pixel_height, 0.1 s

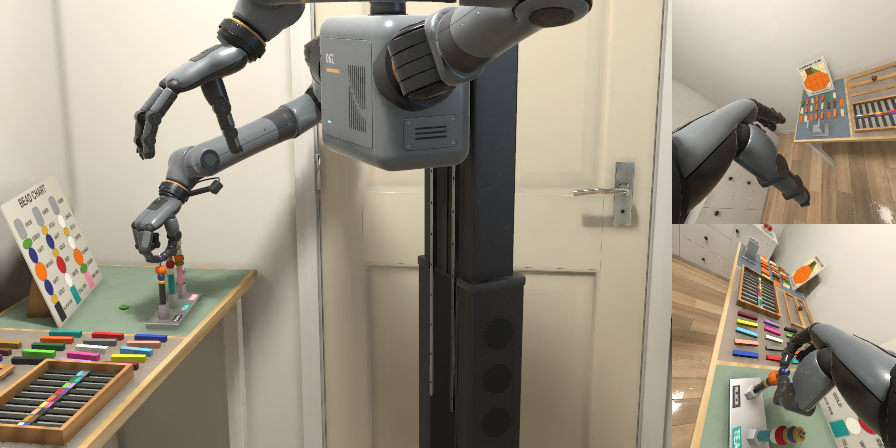R -379 503 1790, -2 100 -6, -64 -6 -77, 4, tips 17 30 108, 25 58 108, 6 44 65, -13 42 58. L -192 169 1155, -6 100 -1, 92 6 38, 96, tips 17 13 122, 29 -106 123, 6 -107 125, -18 -107 121. Base. Camera 639, -1 23 97, 100 2 0

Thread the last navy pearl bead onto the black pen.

R157264129500500500496t501503499i500497498m500500500r500499501 L189144470 B500500500
